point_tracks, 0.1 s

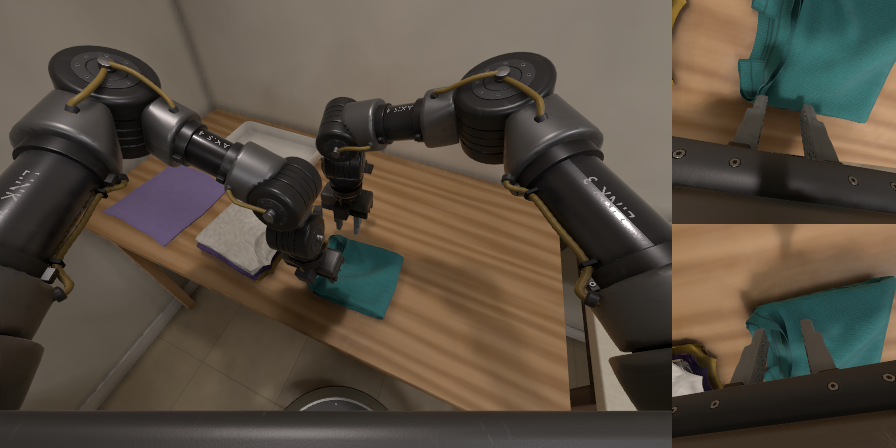R 31 6 695, 6 63 77, 92 26 -29, 36. L -29 113 613, 16 48 86, 92 25 -31, 36. Base. Head 0 52. Camera 644, 0 -61 -79
0: (345.6, 191.5, 0.603)
1: (337.0, 222.7, 0.703)
2: (357.6, 228.4, 0.687)
10: (308.9, 252.7, 0.509)
11: (333.4, 277.1, 0.604)
12: (310.9, 269.4, 0.622)
base: (0.000, 0.000, 0.000)
head: (0.000, 0.909)

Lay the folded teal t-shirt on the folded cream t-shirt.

0: (352.1, 191.4, 0.595)
1: (339.8, 221.9, 0.696)
2: (360.7, 228.2, 0.683)
10: (316.2, 254.0, 0.501)
11: (337.1, 277.5, 0.600)
12: (313.8, 269.6, 0.614)
head: (-0.001, 0.909)
